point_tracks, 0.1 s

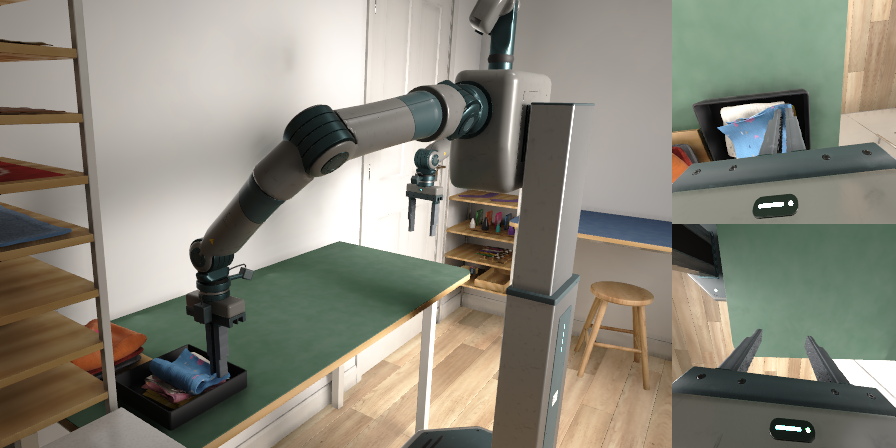R 312 23 1901, -3 97 24, -73 -18 66, 80. L -250 311 1119, 1 98 22, 83 12 -55, 7. Base. Camera 1396, 2 -97 -24
0: (423.0, 196.8, 1.872)
1: (432.6, 231.9, 1.868)
2: (409.4, 226.7, 1.933)
10: (214.8, 315.9, 1.092)
11: (222.5, 370.1, 1.111)
12: (213.6, 366.7, 1.126)
base: (0.000, 0.000, 0.000)

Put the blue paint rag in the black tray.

0: (422.9, 196.8, 1.873)
1: (432.6, 231.9, 1.868)
2: (409.4, 226.8, 1.934)
10: (210.2, 313.7, 1.101)
11: (223.2, 368.8, 1.109)
12: (212.7, 366.3, 1.128)
